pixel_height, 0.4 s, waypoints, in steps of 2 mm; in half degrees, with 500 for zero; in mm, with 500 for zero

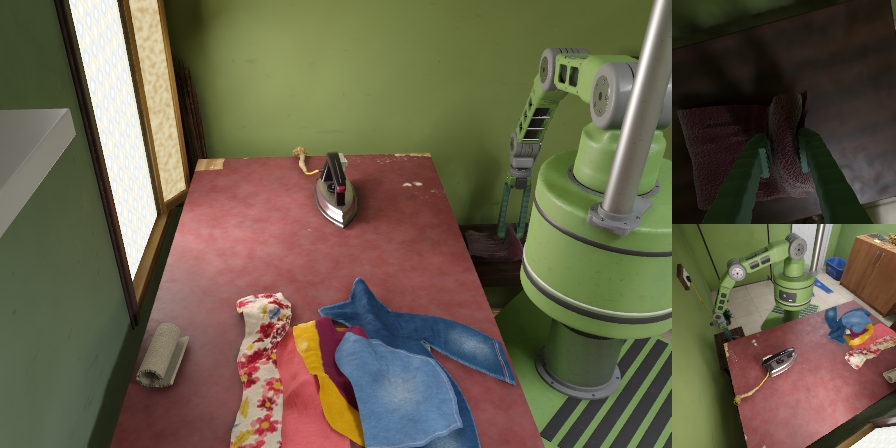R 573 1149 1759, 0 100 0, 100 0 -7, 32. Camera 1638, 0 54 84, 100 1 0

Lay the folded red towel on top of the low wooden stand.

R512229246500500500553
